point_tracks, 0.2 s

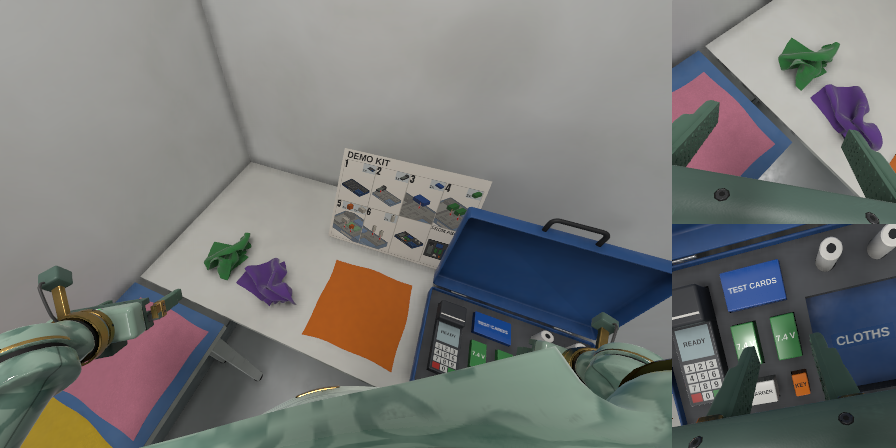R 408 272 534, 14 33 93, 92 30 -24, 46. L -358 143 486, -13 -5 99, 98 -15 13, 110. Base. Head -12 52. Camera 748, 0 -62 -78
0: (579.9, 368.3, 0.422)
1: (518.8, 350.7, 0.542)
2: (554.9, 364.5, 0.526)
10: (89.6, 330.1, 0.368)
11: (178.0, 294.3, 0.495)
12: (102.3, 307.3, 0.478)
base: (0.000, 0.000, 0.000)
head: (-0.201, 0.900)

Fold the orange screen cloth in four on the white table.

0: (577.9, 365.1, 0.425)
1: (517.3, 348.4, 0.545)
2: (553.1, 361.4, 0.529)
10: (89.7, 330.1, 0.368)
11: (178.1, 294.3, 0.495)
12: (102.3, 307.3, 0.478)
base: (0.002, 0.001, -0.015)
